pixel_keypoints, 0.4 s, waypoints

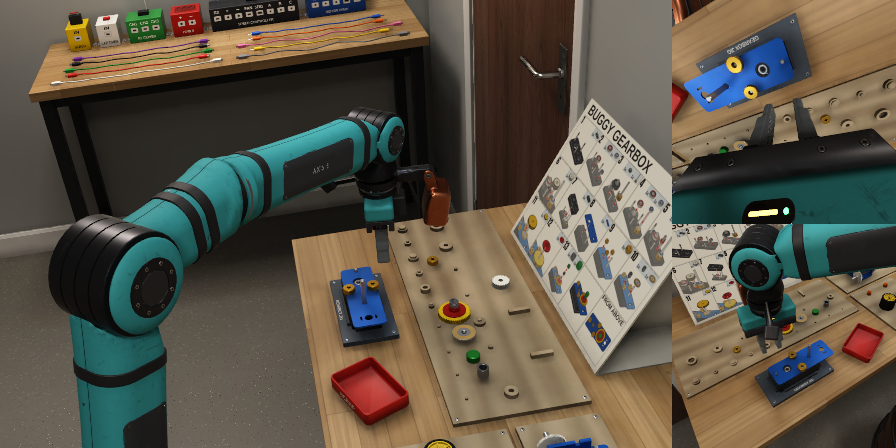R 82 46 1487, 10 84 53, 2 -53 85, 27. Camera 928, -10 -84 -53

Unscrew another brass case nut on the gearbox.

R509454468504554475525537463
